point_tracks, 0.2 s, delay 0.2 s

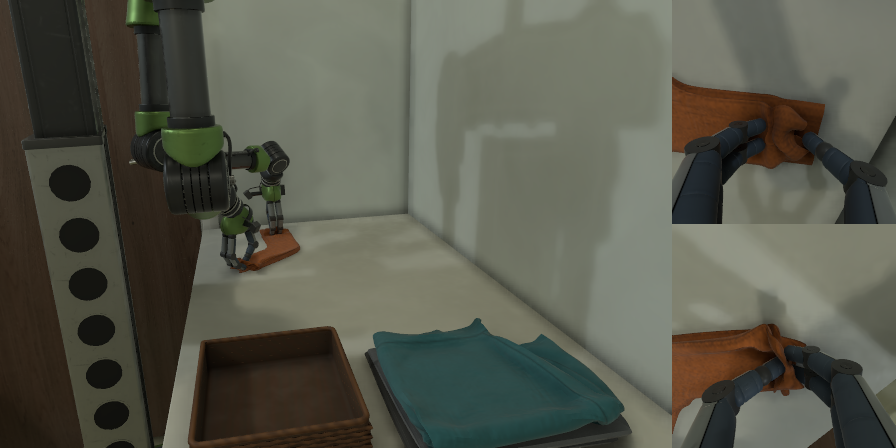R -239 101 1280, 6 94 33, -62 29 -73, 0, tips 0 -6 140, 12 8 144, -12 9 144. L -193 12 1557, 4 97 23, -32 -21 92, 39, tips 0 29 146, 12 -27 147, -12 -28 146. Base. Camera 469, -3 -96 -28
0: (235.9, 218.2, 1.241)
1: (244.5, 261.3, 1.288)
2: (238.6, 264.0, 1.273)
3: (0.000, -0.006, 0.140)
4: (0.012, 0.008, 0.144)
5: (-0.012, 0.009, 0.144)
10: (270.0, 188.9, 1.530)
11: (270.9, 225.0, 1.585)
12: (274.9, 229.1, 1.530)
13: (0.000, 0.029, 0.146)
14: (0.012, -0.027, 0.147)
15: (-0.012, -0.028, 0.146)
base: (0.000, 0.000, 0.000)

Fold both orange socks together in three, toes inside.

0: (237.9, 218.8, 1.246)
1: (246.4, 261.8, 1.292)
2: (240.6, 264.5, 1.278)
3: (0.000, 0.008, 0.134)
4: (0.012, -0.006, 0.138)
5: (-0.012, -0.005, 0.138)
10: (270.1, 189.0, 1.530)
11: (271.0, 225.1, 1.585)
12: (274.9, 229.2, 1.530)
14: (0.012, -0.028, 0.146)
